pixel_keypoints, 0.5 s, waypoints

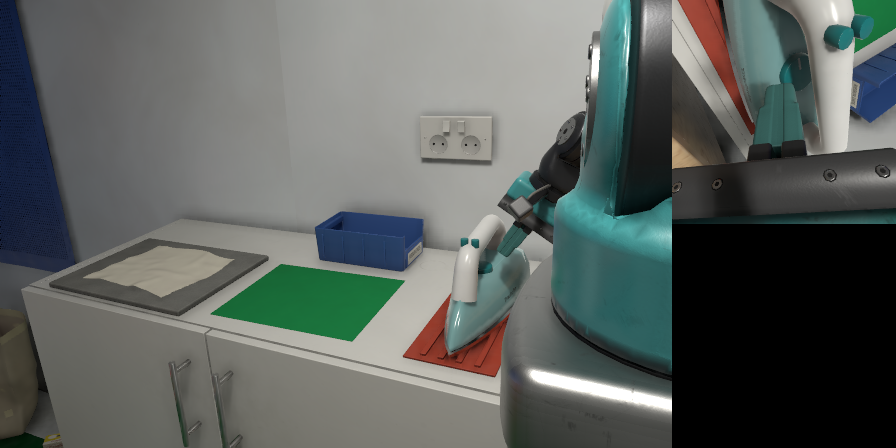R 262 31 871, -41 74 52, -77 -59 23, 0. Camera 459, -7 -95 -32

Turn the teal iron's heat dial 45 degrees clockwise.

R707458539666551536655539536
